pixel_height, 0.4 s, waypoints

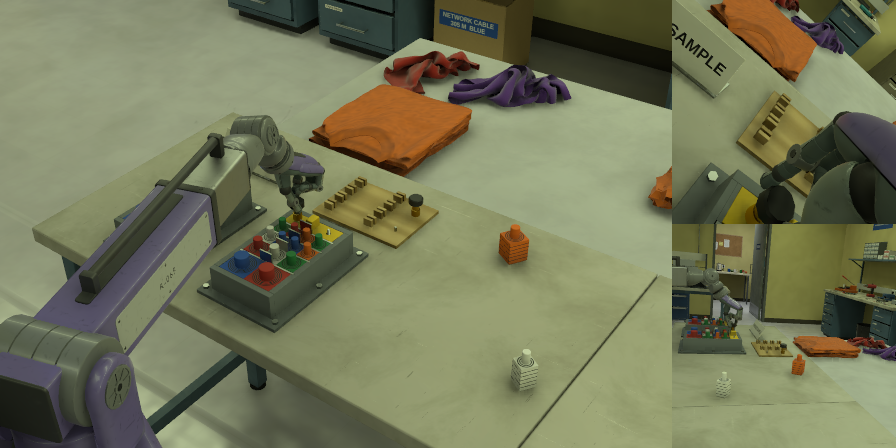R -104 1013 1511, 0 100 0, 62 0 78, 0, tips 0 34 122, 29 62 123, 6 35 80, -8 30 75, -17 31 65. Base. Camera 1115, -2 58 82, 100 3 0

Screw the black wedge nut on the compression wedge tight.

R296201101500501501500t515505497i489495498m500500500r500500499l500500500 B500500500
